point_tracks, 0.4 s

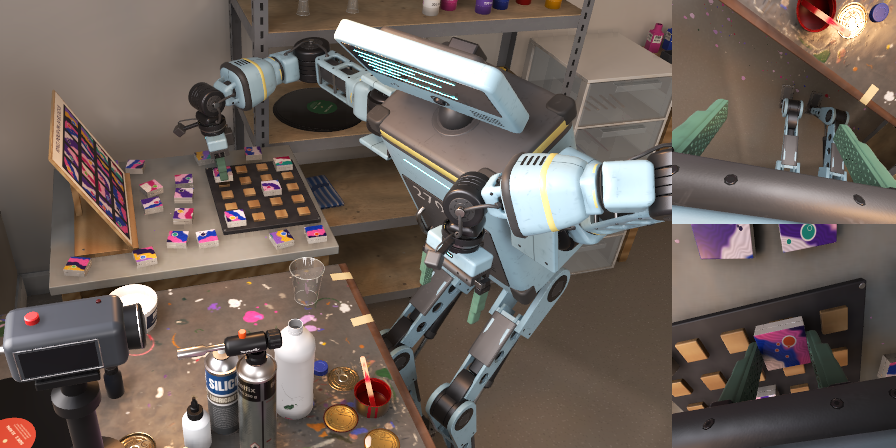R -299 -140 1840, 8 79 61, -29 -57 77, 45. L 200 128 1239, -6 80 59, -60 -50 62, 110. Base. Camera 1026, 5 -81 -58
0: (212.6, 129.8, 1.767)
1: (223.1, 175.9, 1.815)
2: (219.1, 163.3, 1.865)
10: (459.5, 241.8, 1.168)
11: (423.2, 275.2, 1.280)
12: (475.0, 316.8, 1.199)
base: (0.000, 0.000, 0.000)

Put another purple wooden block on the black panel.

0: (213.6, 135.9, 1.778)
1: (223.6, 180.3, 1.831)
2: (220.3, 170.0, 1.872)
